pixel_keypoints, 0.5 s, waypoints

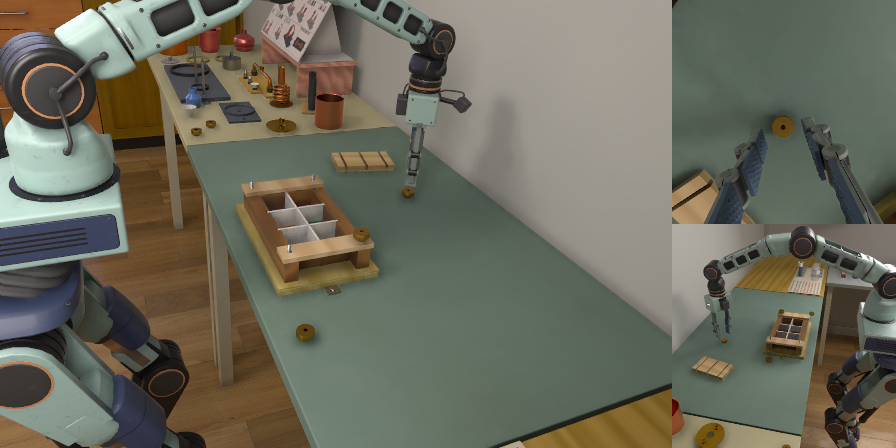R 164 -112 1184, -7 86 51, -14 50 -86, 43. Base. Camera 564, 6 -86 -51

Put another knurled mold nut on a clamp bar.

R579366517 B500500500
